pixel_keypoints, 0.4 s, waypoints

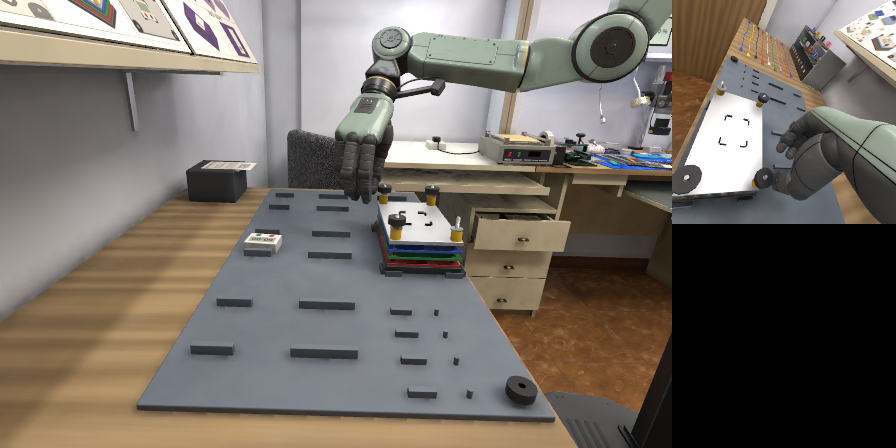R 57 -64 694, -2 93 36, -48 30 -82, 32, tips 18 33 148, 31 84 150, 8 84 149, -13 49 79. Base. Camera 281, 3 -93 -36

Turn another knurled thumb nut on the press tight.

R552342527553437528541448523t501495500i500501499m500501500r500500499 B500500500
